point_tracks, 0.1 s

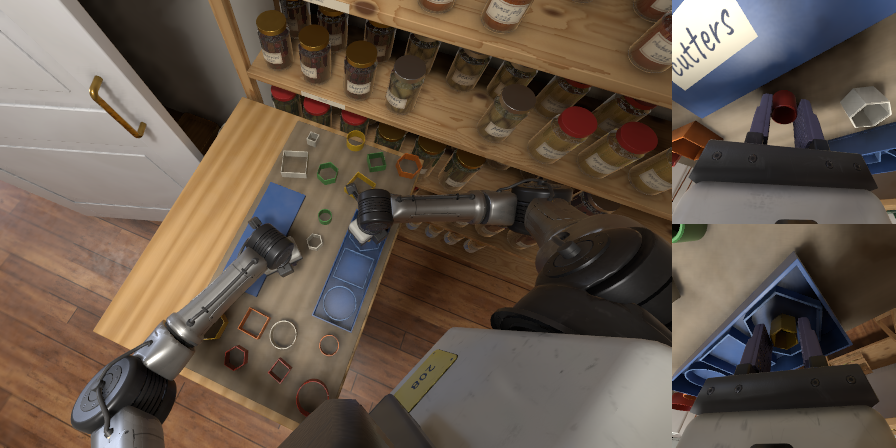R 83 25 776, 0 31 95, 79 -58 19, 35. L -135 101 759, 0 31 95, 89 -44 14, 29. Base. Camera 795, 0 -32 -95
0: (371.1, 217.6, 0.662)
1: (357.8, 238.3, 0.771)
2: (373.5, 226.5, 0.781)
10: (274.7, 251.1, 0.645)
11: (292.3, 256.9, 0.762)
12: (275.4, 265.4, 0.755)
base: (0.000, 0.000, 0.000)

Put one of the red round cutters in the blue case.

0: (371.5, 216.5, 0.655)
1: (358.0, 237.6, 0.763)
2: (373.9, 225.6, 0.774)
10: (274.1, 250.4, 0.639)
11: (289.7, 257.6, 0.755)
12: (277.2, 263.8, 0.750)
